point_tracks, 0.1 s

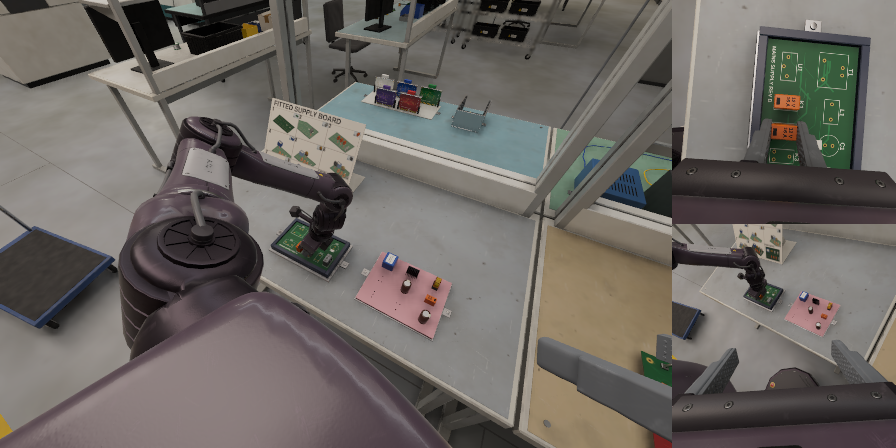R 209 95 195, -22 1 97, 97 7 22, 110. L -86 79 854, -33 46 82, 51 -65 57, 28. Base. Camera 741, 0 -66 -75
0: (1149.7, 549.0, 0.078)
1: (552.6, 358.2, 0.180)
2: (684.7, 351.6, 0.209)
10: (318.4, 231.4, 0.756)
11: (312.1, 242.8, 0.868)
12: (303.6, 253.3, 0.841)
base: (0.000, 0.000, 0.000)

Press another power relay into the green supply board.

0: (1149.7, 549.4, 0.078)
1: (552.8, 358.2, 0.180)
2: (684.9, 351.6, 0.209)
10: (318.8, 232.0, 0.758)
11: (310.2, 246.2, 0.863)
12: (306.5, 250.7, 0.851)
